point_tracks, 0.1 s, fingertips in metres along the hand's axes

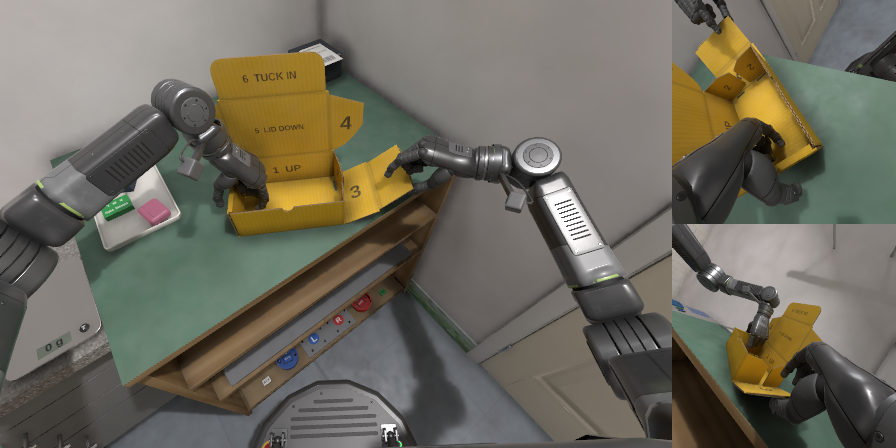R 121 -83 600, -66 36 66, -70 -62 -36, 20, tips 15 22 124, 15 70 125, 6 43 74, -10 40 66, -22 39 59. L -196 -41 637, -35 58 74, -92 -8 -37, 40, tips 15 -9 124, 15 -84 125, 6 -44 75, -10 -40 66, -21 -39 60. Base. Head -2 52. Camera 1365, -1 -58 -82
0: (454.3, 147.4, 0.521)
1: (404.0, 186.6, 0.607)
2: (391.1, 172.8, 0.592)
3 thumb: (0.015, 0.022, 0.124)
4 index: (0.015, 0.070, 0.125)
5 middle: (0.006, 0.043, 0.074)
6 ring: (-0.010, 0.040, 0.066)
7 little: (-0.022, 0.039, 0.059)
10: (247.8, 160.4, 0.548)
11: (224.0, 201.6, 0.625)
12: (254.6, 204.7, 0.648)
13 thumb: (0.015, -0.009, 0.124)
14 index: (0.015, -0.084, 0.125)
15 middle: (0.006, -0.044, 0.075)
16 ring: (-0.010, -0.040, 0.066)
17 little: (-0.021, -0.039, 0.060)
base: (0.000, 0.000, 0.000)
head: (-0.036, 0.909)

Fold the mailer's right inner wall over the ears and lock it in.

0: (436.6, 124.1, 0.494)
1: (391.4, 174.2, 0.579)
2: (376.4, 162.0, 0.566)
3 thumb: (0.015, 0.024, 0.124)
4 index: (0.016, 0.070, 0.125)
5 middle: (0.006, 0.044, 0.074)
7 little: (-0.021, 0.039, 0.059)
10: (251.0, 166.3, 0.559)
11: (221.7, 205.6, 0.631)
12: (259.4, 209.8, 0.661)
13 thumb: (0.015, -0.008, 0.124)
14 index: (0.014, -0.115, 0.119)
17 little: (-0.021, -0.039, 0.059)
